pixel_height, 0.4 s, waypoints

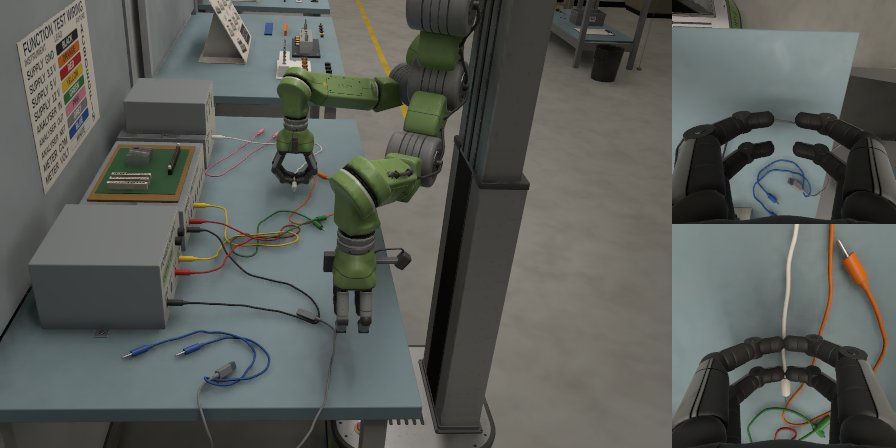R -71 755 1556, 0 100 0, 100 0 2, 0, tips 18 -7 131, 18 7 131, -18 9 130, -18 -7 130. L 56 694 905, 0 100 0, 6 0 -100, 20, tips 18 18 131, 18 -18 131, -18 -18 131, -18 18 131. Base. Camera 781, 2 49 87, 100 -5 0

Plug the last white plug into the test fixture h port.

R291175042500511500501t500510493i500483489m500486492r500514491 L349321087500500500499t500500500i500500500m500500500r500500500 B500500500
